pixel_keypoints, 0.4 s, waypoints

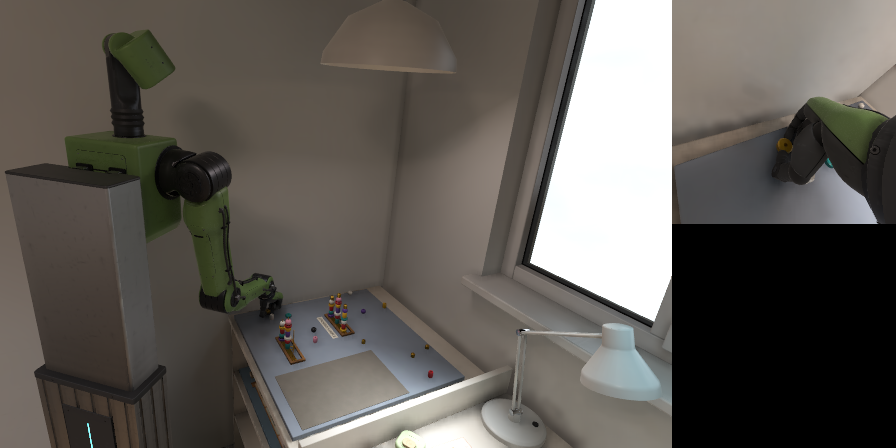R -260 341 1542, -18 90 40, 40 -31 86, 10, tips 17 28 106, 18 62 108, 6 44 72, -10 40 64. Base. Camera 1624, 7 -94 -33

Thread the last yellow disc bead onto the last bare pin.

R437582483431623487434620481t500503499i500496499m500500496r500500496
